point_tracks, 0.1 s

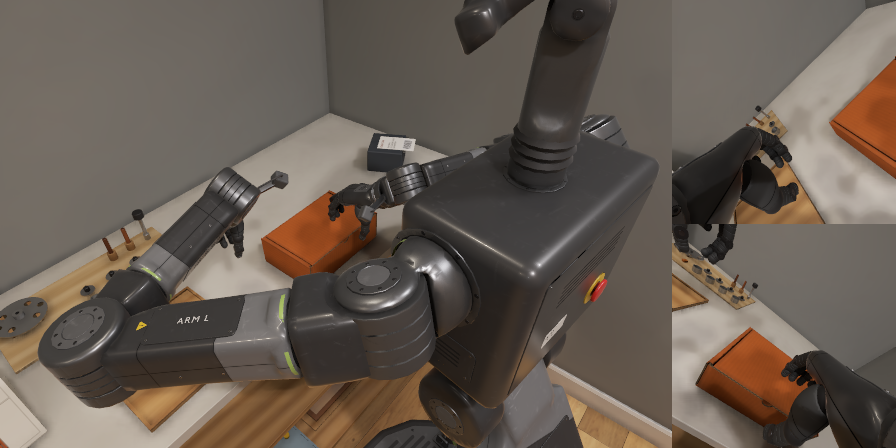R 29 3 1061, -12 67 74, -75 -55 37, 70, tips 15 4 125, 21 89 125, 4 89 125, -13 90 122, -27 89 109. L -212 45 927, 5 76 65, 62 48 -62, 29, tips 15 -25 124, 24 -69 126, 6 -69 125, -10 -40 66, -22 -39 60. Base. Camera 1639, -5 -76 -64
0: (354.8, 187.0, 0.972)
1: (362.1, 234.8, 1.044)
2: (332.8, 213.7, 1.077)
3: (0.015, 0.004, 0.125)
4: (0.021, 0.089, 0.125)
5: (0.004, 0.089, 0.125)
6: (-0.013, 0.090, 0.122)
7: (-0.027, 0.089, 0.109)
10: (219.2, 198.4, 0.850)
11: (237.4, 251.3, 0.912)
12: (225.9, 239.1, 0.942)
13: (0.015, -0.025, 0.124)
14: (0.024, -0.069, 0.126)
15: (0.006, -0.069, 0.125)
16: (-0.010, -0.040, 0.066)
17: (-0.022, -0.039, 0.060)
base: (0.000, 0.000, 0.000)

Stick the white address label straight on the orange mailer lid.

0: (350.1, 172.8, 0.979)
1: (357.7, 221.2, 1.050)
2: (328.6, 200.7, 1.084)
5: (0.004, 0.090, 0.124)
7: (-0.027, 0.090, 0.109)
10: (219.2, 198.4, 0.850)
11: (237.4, 251.3, 0.912)
12: (225.9, 239.0, 0.942)
15: (0.006, -0.069, 0.126)
16: (-0.010, -0.040, 0.067)
17: (-0.021, -0.038, 0.060)
